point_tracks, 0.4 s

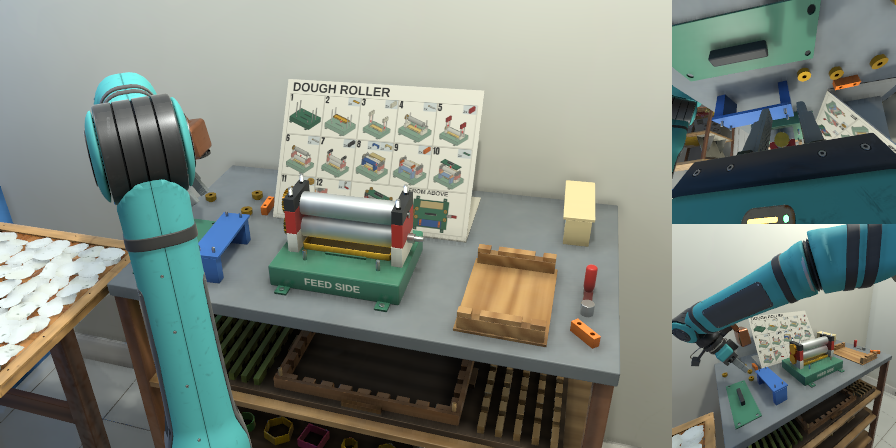R -283 -61 1390, 59 76 27, 26 -50 83, 36. Base. Camera 737, -5 -86 -50
0: (156.3, 146.5, 1.357)
1: (189.7, 199.5, 1.367)
2: (201.4, 186.9, 1.413)
base: (0.000, 0.000, 0.000)

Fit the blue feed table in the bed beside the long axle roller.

0: (161.3, 151.6, 1.361)
1: (194.6, 204.4, 1.370)
2: (206.1, 191.6, 1.416)
